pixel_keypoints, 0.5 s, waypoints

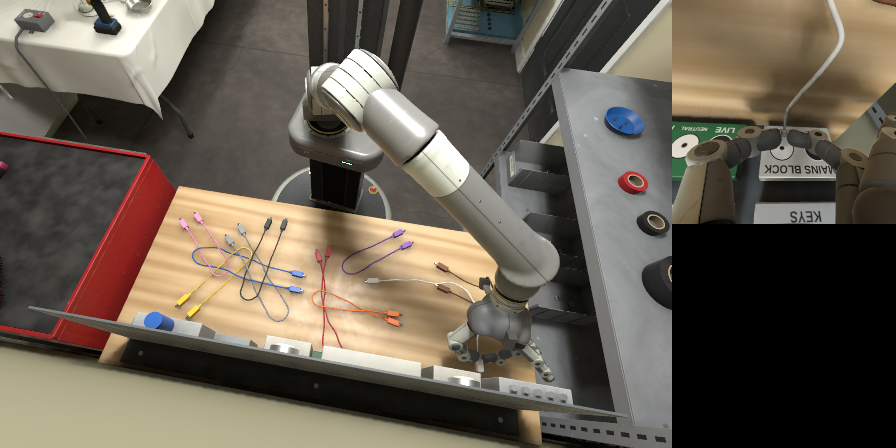R 307 291 713, -5 83 55, 99 10 -5, 6, tips 0 -15 156, 30 125 157, 0 14 160, -30 126 155. Base. Camera 1666, 3 -46 -89

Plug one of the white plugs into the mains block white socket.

R659656491637711490646713490t500519487i500500500m500467474 B500500500
